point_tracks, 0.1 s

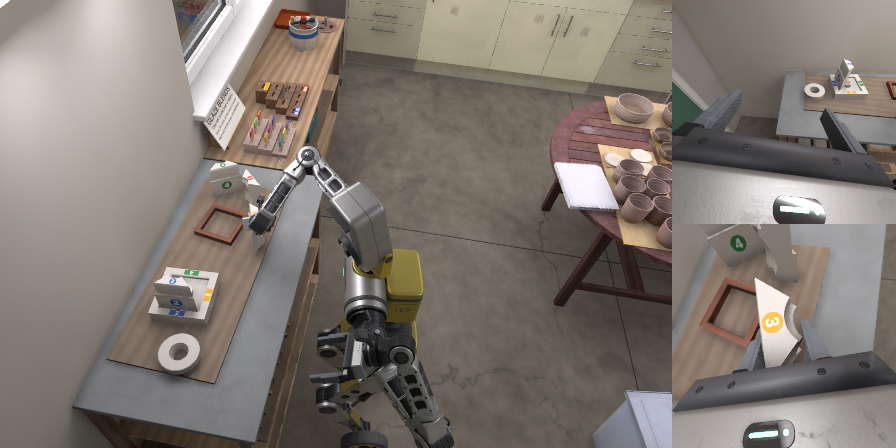R -301 -13 1914, -19 -7 98, 97 -15 18, 45. L -41 333 1234, -95 18 27, 13 -55 82, 110. Base. Camera 1613, 4 -65 -75
0: (257.5, 221.5, 1.797)
1: (247.8, 220.7, 1.909)
2: (264.7, 218.3, 1.920)
10: (365.2, 352.7, 1.201)
11: (322.4, 338.5, 1.287)
12: (314.0, 379.4, 1.180)
base: (0.000, 0.000, 0.000)

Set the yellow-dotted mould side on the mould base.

0: (257.7, 221.8, 1.783)
1: (245.9, 222.4, 1.890)
2: (259.9, 218.7, 1.905)
10: (365.4, 352.7, 1.201)
11: (322.5, 338.5, 1.287)
12: (314.2, 379.4, 1.180)
